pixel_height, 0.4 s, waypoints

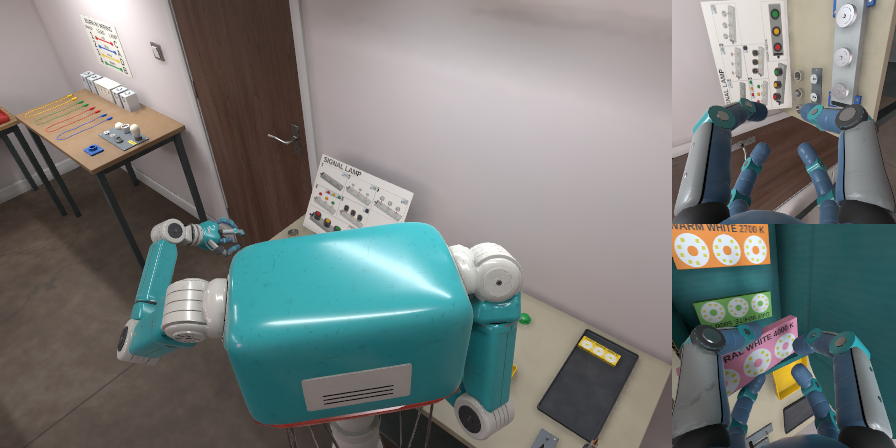R 180 1107 816, 39 86 33, 92 -38 -8, 41, tips 0 -35 122, 20 0 118, 0 19 119, -36 0 123. L -363 922 1043, 63 58 53, 15 57 -81, 44, tips 0 29 123, 29 0 123, 0 -29 123, -29 0 123. Base. Camera 1237, -4 65 76, 100 7 0

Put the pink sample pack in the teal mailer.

R423328123500501503485t500510498i499500500m500500500r516500496 L234236316500500500500t500500500i500500500m500500500r500500500 B500500500
